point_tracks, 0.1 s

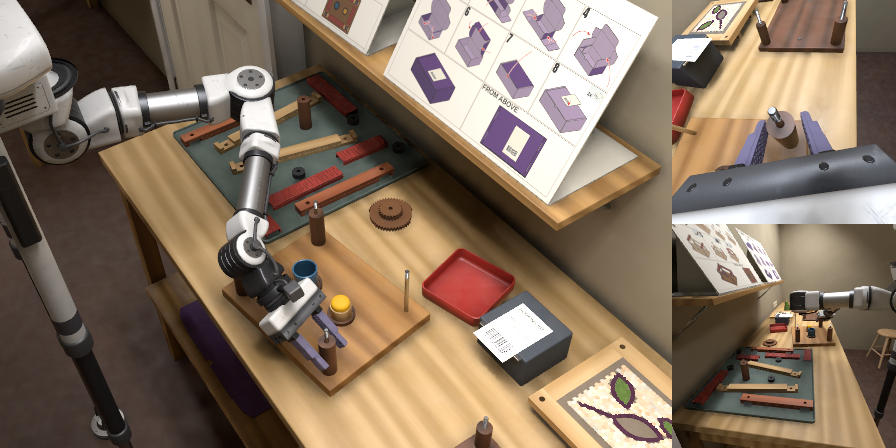R -10 219 1401, 66 74 12, -57 59 -57, 46. Base. Camera 2018, -4 -71 -70
0: (282.3, 299.7, 1.386)
1: (339.9, 338.1, 1.420)
2: (317.9, 364.5, 1.382)
base: (0.000, 0.000, 0.000)

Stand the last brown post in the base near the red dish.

0: (281.9, 293.0, 1.373)
1: (340.0, 331.9, 1.407)
2: (317.7, 358.4, 1.369)
